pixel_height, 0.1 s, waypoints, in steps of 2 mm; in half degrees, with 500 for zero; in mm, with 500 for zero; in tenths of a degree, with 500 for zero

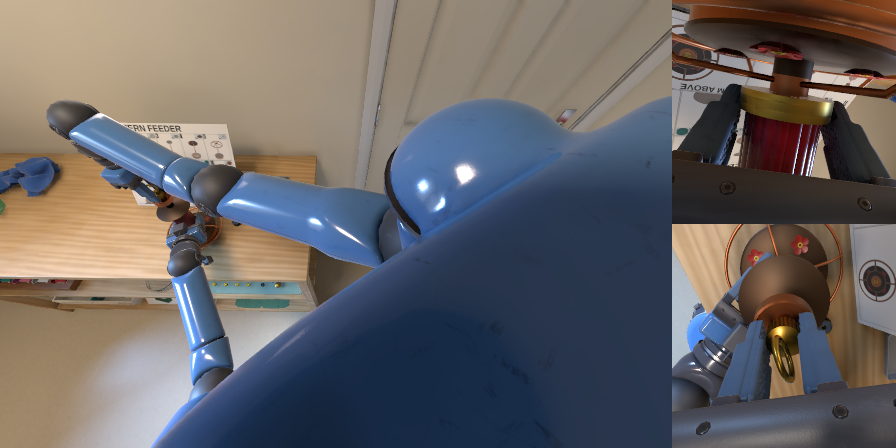R -503 498 392, 0 100 0, 10 0 100, 26. L -502 655 391, -44 37 81, -88 0 -48, 65. Base. Camera 1584, 0 86 51, 100 0 0

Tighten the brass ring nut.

R155192544500510500516 L187221465500501499489 B499500500
